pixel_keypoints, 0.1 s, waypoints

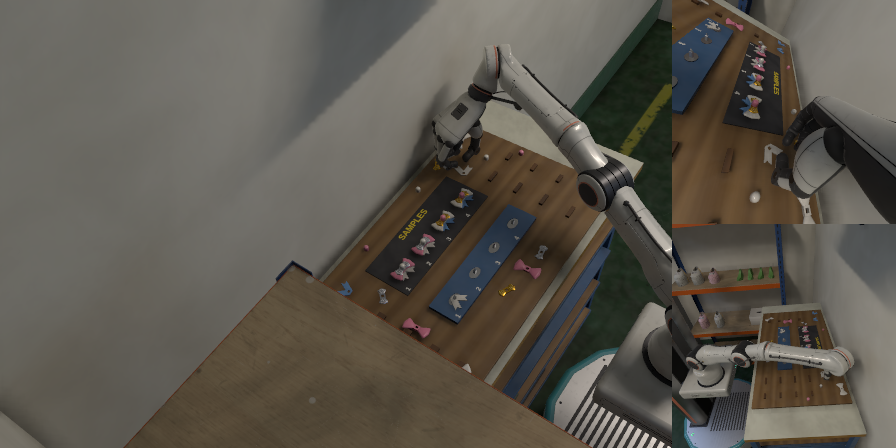R 337 -165 1931, 14 65 75, -86 45 -23, 5, tips 24 48 155, 25 86 156, 9 61 105, -14 57 94, -31 56 85. Base. Camera 2332, -12 -60 -79

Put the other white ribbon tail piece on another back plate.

R621360502627405503617413502t500500500i500500500m500500500r500500500l501500500 B500499500
